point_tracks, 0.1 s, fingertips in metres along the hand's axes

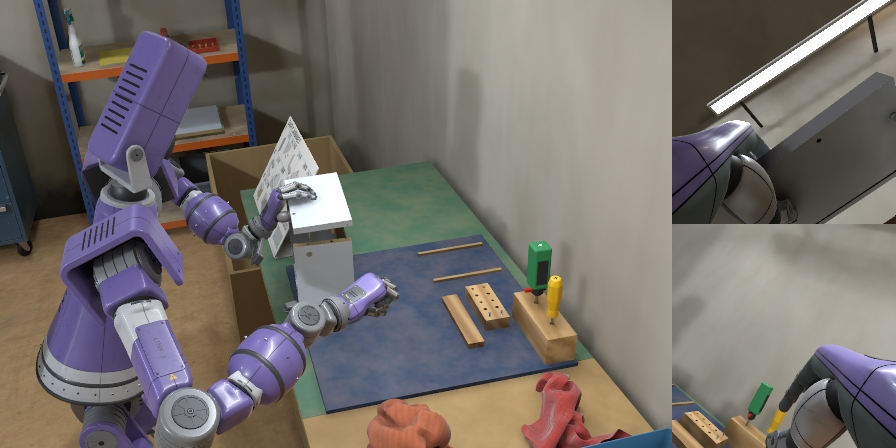R 102 158 1537, 58 35 74, 55 -83 -4, 13, tips 15 27 125, 15 66 125, 6 44 74, -10 40 66. L -61 -59 1915, 98 -18 10, 11 86 50, 9, tips 12 -32 124, 20 -56 125, 0 -56 125, -13 -57 121. Base. Camera 1999, -6 -87 -49
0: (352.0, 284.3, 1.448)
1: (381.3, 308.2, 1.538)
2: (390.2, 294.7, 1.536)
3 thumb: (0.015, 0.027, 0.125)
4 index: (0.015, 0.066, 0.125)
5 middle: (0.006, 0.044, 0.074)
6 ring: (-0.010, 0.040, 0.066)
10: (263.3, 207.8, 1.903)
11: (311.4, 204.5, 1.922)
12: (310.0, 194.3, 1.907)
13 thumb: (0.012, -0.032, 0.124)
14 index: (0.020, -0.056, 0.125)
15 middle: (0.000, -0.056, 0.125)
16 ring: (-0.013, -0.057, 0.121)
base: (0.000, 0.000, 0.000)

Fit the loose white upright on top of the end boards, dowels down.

0: (351.9, 284.4, 1.448)
1: (381.2, 308.2, 1.537)
2: (390.1, 294.8, 1.536)
3 thumb: (0.015, 0.028, 0.125)
5 middle: (0.007, 0.043, 0.074)
10: (262.4, 208.1, 1.903)
11: (310.3, 204.7, 1.921)
12: (309.6, 197.6, 1.912)
13 thumb: (0.016, -0.080, 0.095)
14 index: (0.019, -0.027, 0.108)
15 middle: (0.005, -0.039, 0.116)
16 ring: (-0.012, -0.051, 0.119)
